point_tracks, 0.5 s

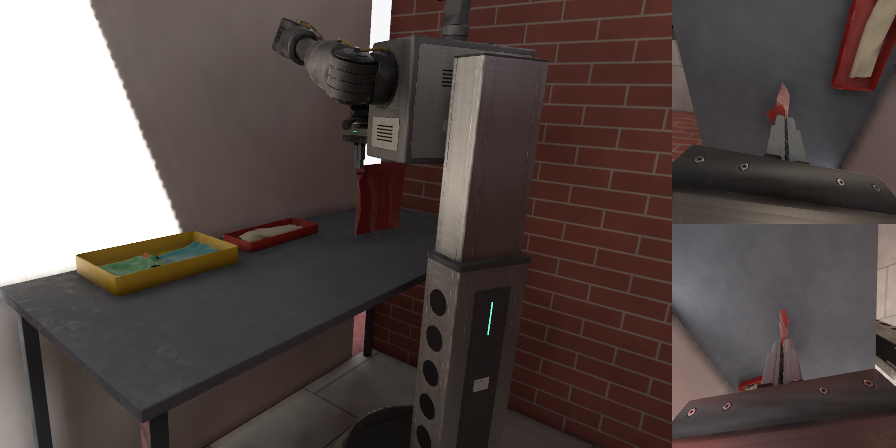R 246 -227 1683, -6 97 22, 70 20 -69, 2. L 75 -192 1520, -2 96 28, -70 -21 69, 2. Base. Camera 448, 4 -97 -25
0: (406.7, 125.8, 1.657)
1: (401.0, 159.5, 1.691)
2: (405.9, 160.2, 1.675)
10: (359.4, 126.1, 1.486)
11: (355.7, 163.3, 1.527)
12: (360.6, 164.2, 1.512)
base: (0.000, 0.000, 0.000)

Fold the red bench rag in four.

0: (407.5, 115.6, 1.599)
1: (401.6, 150.7, 1.631)
2: (406.6, 151.3, 1.619)
10: (366.8, 115.2, 1.407)
11: (362.5, 154.9, 1.446)
12: (367.9, 155.5, 1.434)
base: (0.000, 0.000, -0.001)
